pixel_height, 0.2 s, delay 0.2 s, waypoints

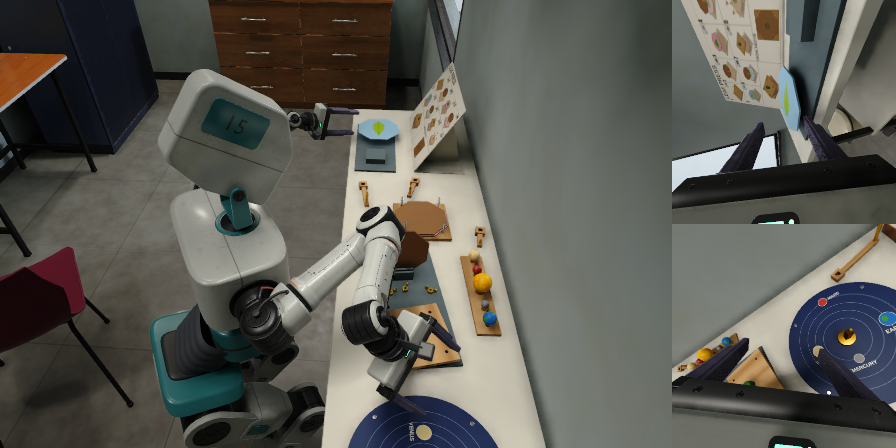R 189 829 482, 57 82 10, -53 45 -71, 128. L 59 914 1612, 87 26 42, -23 97 -12, 73. Base. Camera 986, 0 67 75, 100 1 0

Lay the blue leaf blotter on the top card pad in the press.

R435377156500499500500 L353121070500500500500 B500500500
